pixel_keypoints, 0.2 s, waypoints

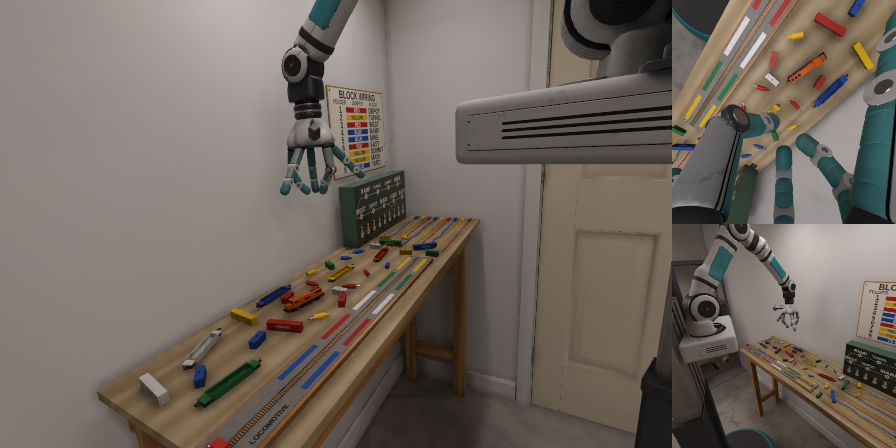R -44 -83 769, 9 97 24, -70 -11 71, 26, tips 0 -21 146, 113 -36 129, 12 17 147, -12 17 146, -113 -37 129. Base. Camera 370, -9 -97 -24

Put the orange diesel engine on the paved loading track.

R474371504488453500472451506t500500500i499500500m500501501r500500501l501500500 B500500500
